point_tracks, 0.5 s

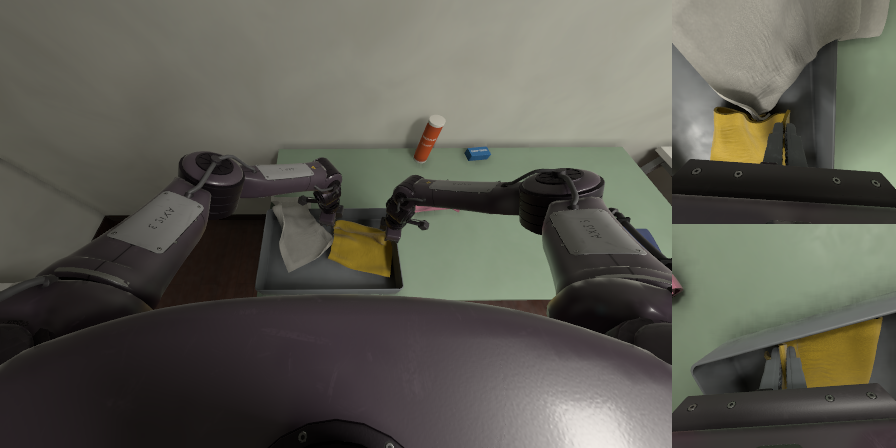R 201 42 846, 5 41 91, -20 90 -39, 5. L -16 -9 848, 5 42 91, 21 -89 40, 3. Base. Head 0 62. Camera 852, 0 -46 -89
0: (394.2, 220.8, 0.737)
1: (388.6, 231.2, 0.851)
2: (387.9, 237.3, 0.841)
10: (328.4, 205.1, 0.739)
11: (331.4, 217.9, 0.852)
12: (330.1, 223.3, 0.843)
base: (0.000, 0.000, 0.000)
head: (0.001, 1.082)

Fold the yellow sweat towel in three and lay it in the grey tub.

0: (393.3, 230.5, 0.738)
1: (388.1, 237.8, 0.854)
2: (387.4, 242.9, 0.847)
10: (327.0, 215.8, 0.745)
11: (330.9, 224.3, 0.861)
12: (329.8, 229.2, 0.855)
